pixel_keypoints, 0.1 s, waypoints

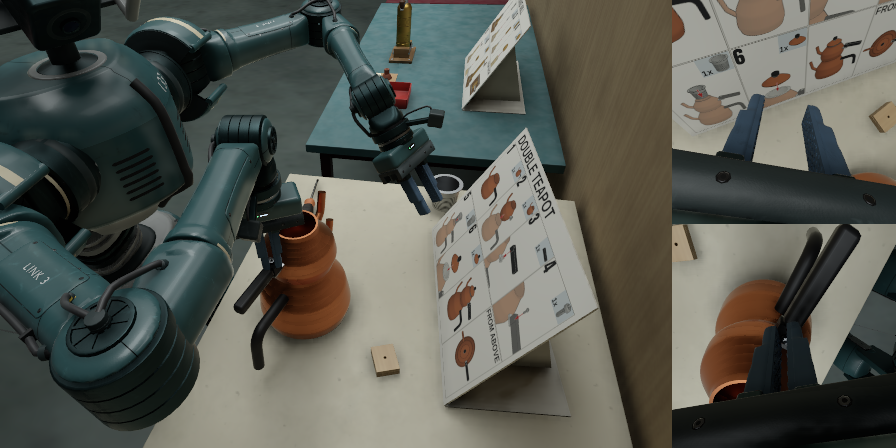R -100 54 698, 6 76 65, -96 22 -17, 7. L 167 -40 818, 50 83 25, -62 54 -57, 35. Base. Camera 706, -5 -75 -66

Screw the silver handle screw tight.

R422459501441548500428553502 L560379500583477500599454500 B499500500
